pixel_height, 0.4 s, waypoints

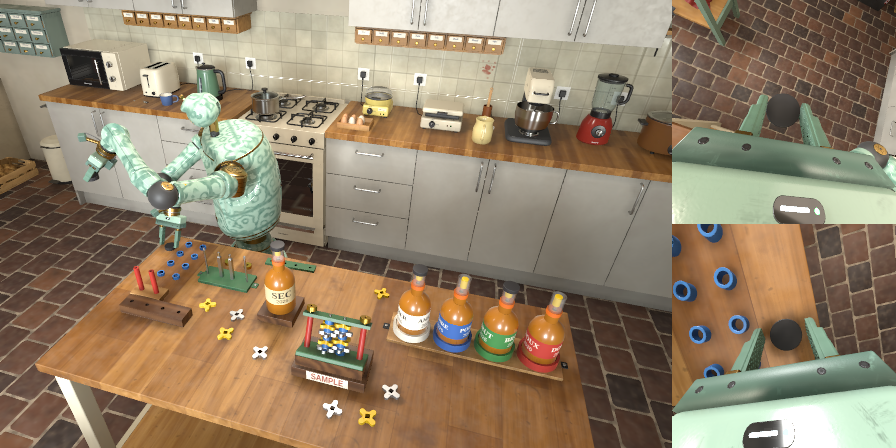R -658 1080 1501, -14 92 -37, -95 -1 31, 57. L -868 755 1465, -64 76 8, 11 -1 99, 44. Base. Camera 1106, 1 54 84, 100 -2 0

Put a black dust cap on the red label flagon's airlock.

R169243019501501500500 L090173352499499500490 B500500499
